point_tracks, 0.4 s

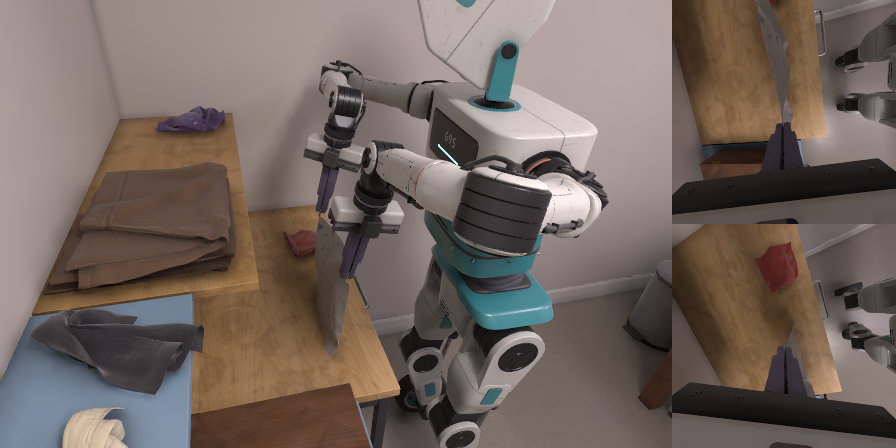R -34 -43 1049, -22 84 50, 95 30 -9, 2. L 23 96 879, -23 79 57, 95 5 32, 2. Base. Camera 1575, 3 -83 -55
0: (331.7, 160.1, 0.989)
1: (317.0, 203.9, 1.050)
2: (325.4, 206.5, 1.048)
10: (361.9, 223.4, 0.812)
11: (351.1, 270.0, 0.883)
12: (341.0, 269.9, 0.876)
base: (0.000, 0.000, 0.000)

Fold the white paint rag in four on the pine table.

0: (342.9, 153.4, 0.988)
1: (328.8, 197.9, 1.049)
2: (336.7, 200.1, 1.048)
10: (375.7, 215.4, 0.810)
11: (365.3, 262.7, 0.882)
12: (354.5, 262.7, 0.875)
